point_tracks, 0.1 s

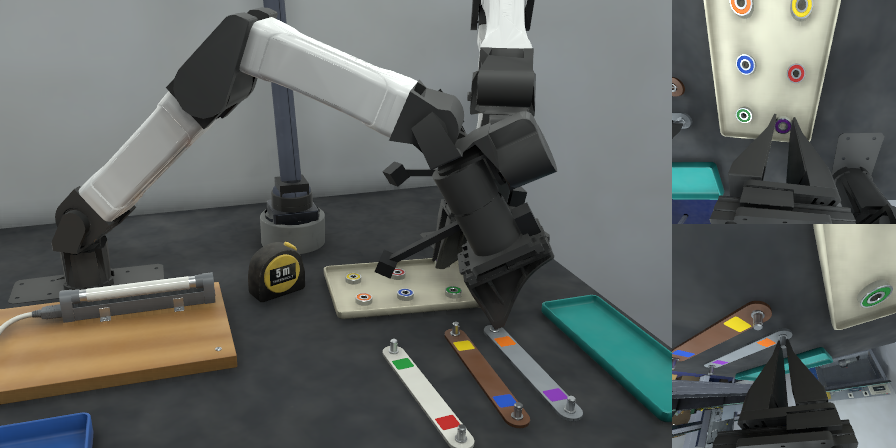R 189 112 797, 50 81 29, 11 -39 91, 7. L 143 46 923, -15 93 33, -5 -35 94, 21. Camera 434, 0 -92 -39
0: (448.5, 235.1, 0.762)
1: (495.5, 322.9, 0.785)
2: (493.2, 311.0, 0.809)
10: (457.3, 173.3, 0.883)
11: (435.9, 250.8, 0.942)
12: (441.8, 262.5, 0.904)

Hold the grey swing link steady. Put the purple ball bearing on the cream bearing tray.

0: (448.4, 235.2, 0.762)
1: (495.1, 321.4, 0.788)
2: (493.4, 312.5, 0.806)
10: (454.1, 183.1, 0.889)
11: (433.7, 261.1, 0.943)
12: (438.1, 270.1, 0.914)
